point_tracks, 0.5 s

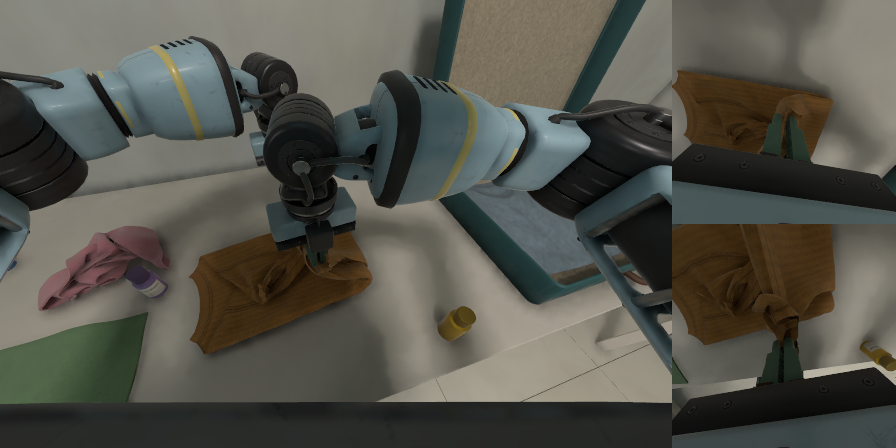R -32 55 380, 1 66 75, 94 -26 22, 3. L -109 -94 521, 0 66 75, 94 -26 24, 8. Base. Head 0 49. Camera 501, 0 -66 -75
0: (309.8, 204.5, 0.290)
1: (309.7, 257.7, 0.377)
2: (323.0, 253.6, 0.382)
10: (278.5, 132.6, 0.431)
11: (293.9, 181.0, 0.524)
12: (282.1, 183.7, 0.517)
base: (0.000, 0.000, 0.000)
head: (-0.001, 0.850)

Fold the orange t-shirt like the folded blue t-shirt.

0: (310.0, 204.4, 0.290)
1: (310.1, 257.6, 0.377)
2: (322.8, 253.7, 0.382)
10: (278.6, 132.5, 0.431)
11: (294.0, 181.0, 0.524)
12: (282.2, 183.6, 0.518)
base: (-0.025, 0.058, 0.001)
head: (-0.001, 0.852)
